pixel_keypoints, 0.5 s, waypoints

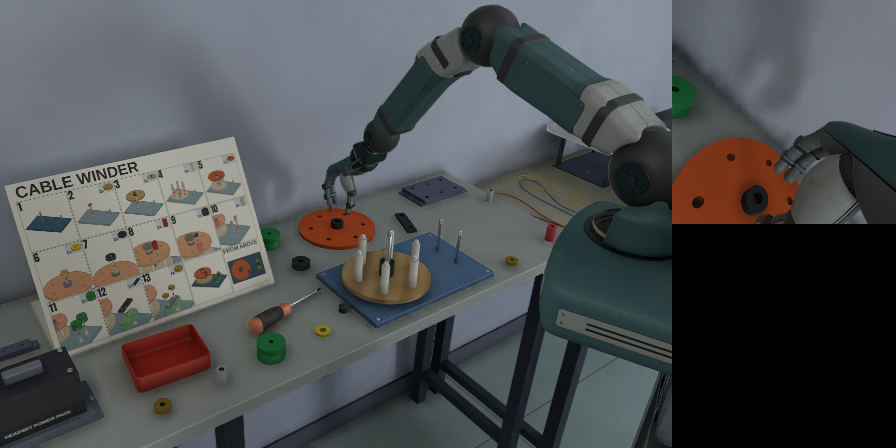R 10 -47 1528, -3 87 49, -60 -40 69, 45, tips 15 17 124, 24 77 125, 6 77 125. Base. Camera 787, 3 -87 -49

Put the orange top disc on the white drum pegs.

R502427521510504519491485521t500501500i500500500m500500500
